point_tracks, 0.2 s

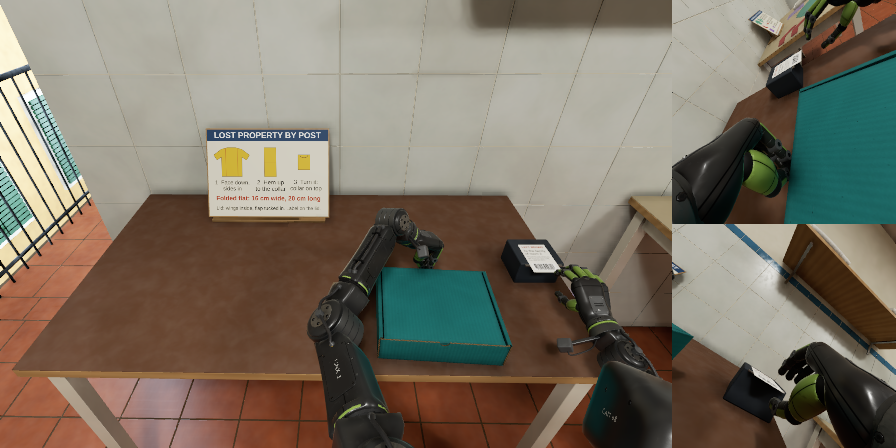R 565 153 930, 1 -10 99, 1 -99 -10, 36, tips 15 22 125, 21 73 126, 4 72 125, -12 73 122, -27 75 109. L 253 120 1020, 9 77 63, -91 33 -27, 0, tips 12 -38 121, 23 -46 124, 3 -51 126, -13 -51 122, -27 -53 109. Base. Camera 1572, -1 -80 -60
0: (592.0, 297.9, 0.811)
1: (558.5, 294.3, 0.933)
2: (560.1, 272.7, 0.927)
3: (0.015, 0.022, 0.125)
4: (0.021, 0.073, 0.126)
5: (0.004, 0.072, 0.125)
6: (-0.012, 0.073, 0.122)
7: (-0.027, 0.075, 0.109)
10: (429.5, 233.4, 0.944)
11: (423.5, 267.6, 1.017)
12: (429.5, 265.0, 1.022)
13: (0.012, -0.038, 0.121)
14: (0.023, -0.046, 0.124)
15: (0.003, -0.051, 0.126)
16: (-0.013, -0.051, 0.122)
17: (-0.027, -0.053, 0.109)
base: (0.000, 0.000, 0.000)

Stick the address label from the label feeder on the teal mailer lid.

0: (584.3, 293.3, 0.838)
1: (552.8, 290.0, 0.960)
2: (554.4, 269.1, 0.954)
7: (-0.027, 0.076, 0.109)
10: (429.3, 233.4, 0.944)
11: (423.4, 267.6, 1.017)
12: (429.4, 265.0, 1.022)
13: (0.016, -0.058, 0.113)
14: (0.021, -0.039, 0.121)
15: (0.004, -0.045, 0.122)
